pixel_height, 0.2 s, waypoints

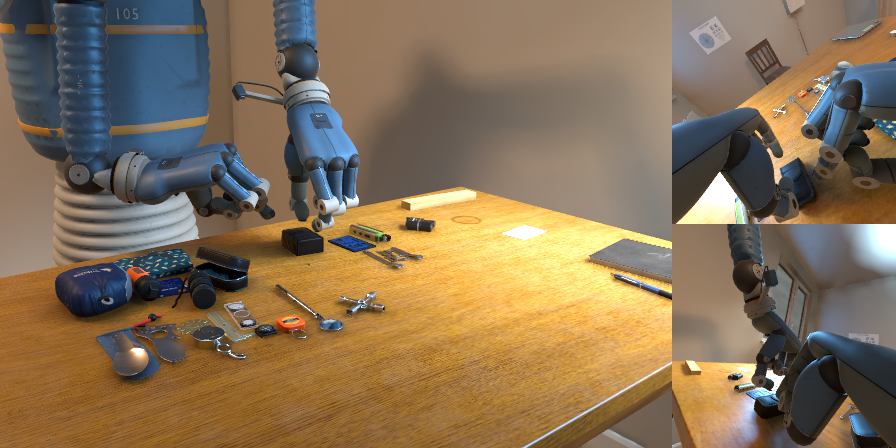R -132 332 1154, 73 66 19, 68 -65 -33, 0, tips 37 68 130, 32 76 198, 10 70 120, -18 65 107. L -42 353 1146, -3 100 -1, -44 -1 90, 26, tips 30 -39 176, 30 -111 178, 11 -70 120, -18 -65 107. Camera 404, 0 29 96, 100 -1 0

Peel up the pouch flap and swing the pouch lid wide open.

R262212070498499500500t500502498i499503500m500500500r500500500 L312225049501501497501t500500500i500500500m500500500r500500500
